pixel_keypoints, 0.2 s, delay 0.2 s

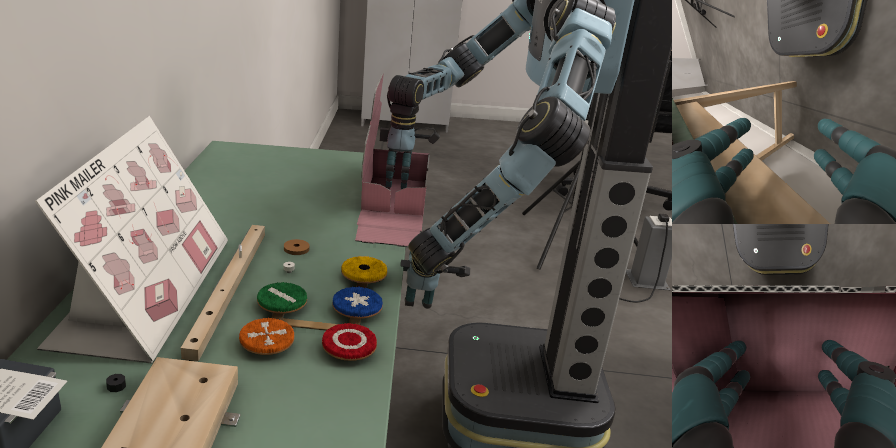R 155 -118 1713, -5 89 45, -15 43 -89, 78, tips 19 -47 131, 19 47 131, -19 47 131, -19 -47 131. L 180 127 1486, 0 35 94, -13 93 -35, 66, tips 19 41 126, 19 -41 126, -19 -41 126, -19 41 126. Base. Camera 1432, 3 -90 -44

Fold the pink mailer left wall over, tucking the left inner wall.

R564377508561432509558456505t500500500i500501501m500500501r500500499 L586560501578611501581559500t500500500i500500500m500500500r500500500 B500500500
